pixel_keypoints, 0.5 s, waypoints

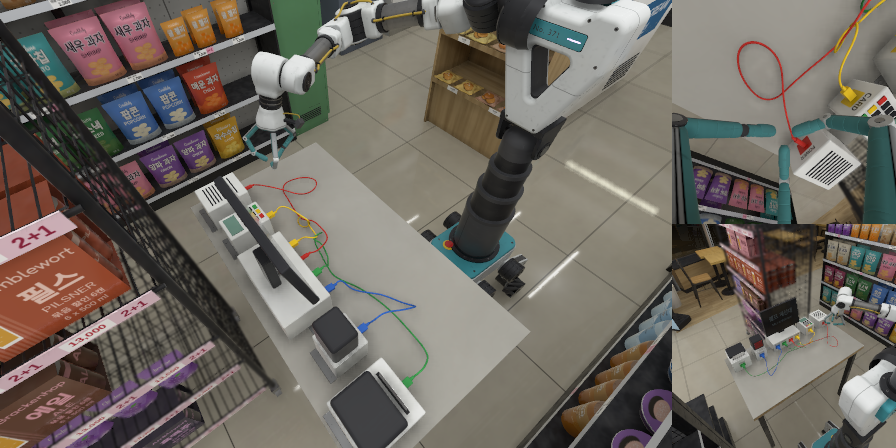R -198 -175 1021, -12 69 71, -68 46 -57, 24, tips 0 -18 168, 15 9 168, -16 10 168. Base. Camera 801, -6 -60 -80

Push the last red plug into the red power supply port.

R439359492446407496433415490t500500500i501500500m500500500 B500500500
